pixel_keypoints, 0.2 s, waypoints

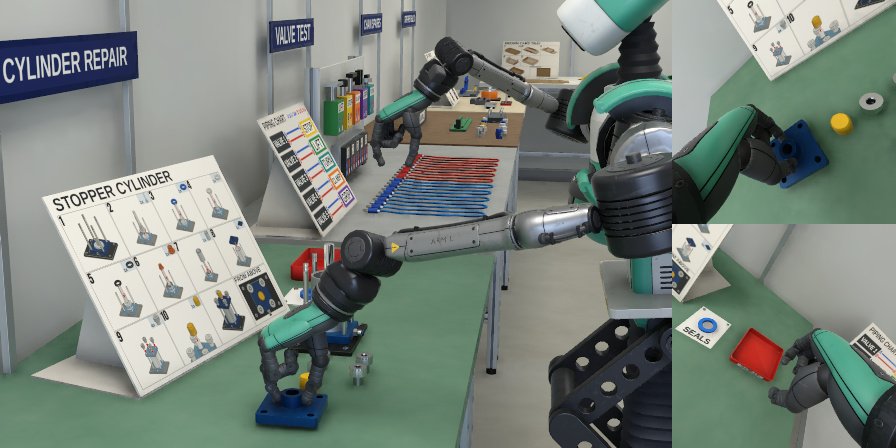R 112 -122 1886, 0 98 22, -98 -5 21, 23, tips 15 20 124, 15 73 125, 6 44 75, -10 40 66, -22 39 60. L -56 218 1276, 0 98 22, 98 5 -20, 13, tips 16 -28 124, 15 -67 125, 7 -45 63, -10 -43 56, -22 -42 51. Base. Camera 525, 0 -98 -22

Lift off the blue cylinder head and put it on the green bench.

R559308500568403500548402500t500499500i500499500m501500500r500500500l500500500 L455618500470753500441750500t500503500i500497500m500501501r500501500l501501502 B500500500
